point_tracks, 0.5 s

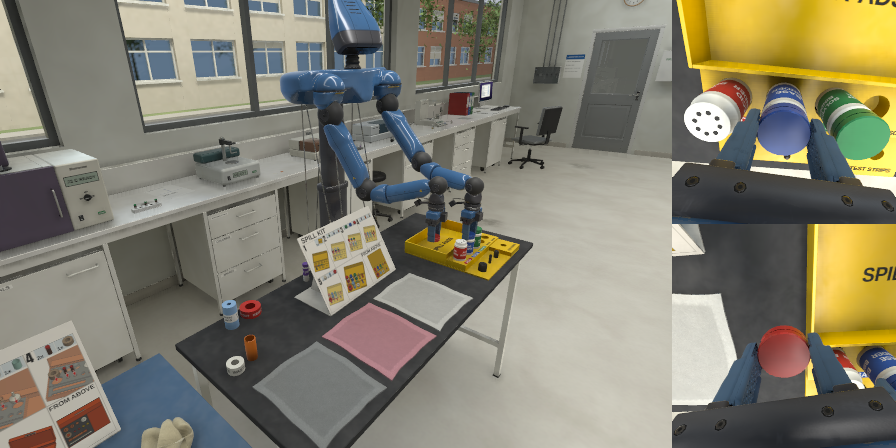R 414 52 1594, 3 92 39, 56 -34 75, 51. L 586 48 1660, 3 92 39, 73 -29 62, 51. Base. Camera 832, -3 -92 -39
0: (435.0, 208.8, 1.547)
1: (429.7, 238.5, 1.567)
2: (435.9, 232.4, 1.620)
10: (470.9, 208.3, 1.614)
11: (472.1, 231.4, 1.682)
12: (463.8, 236.3, 1.638)
base: (0.000, 0.000, 0.000)

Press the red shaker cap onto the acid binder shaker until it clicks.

0: (434.9, 208.8, 1.547)
1: (430.1, 238.0, 1.571)
2: (435.4, 232.8, 1.617)
10: (471.0, 208.2, 1.613)
11: (472.9, 230.9, 1.685)
12: (463.1, 236.6, 1.634)
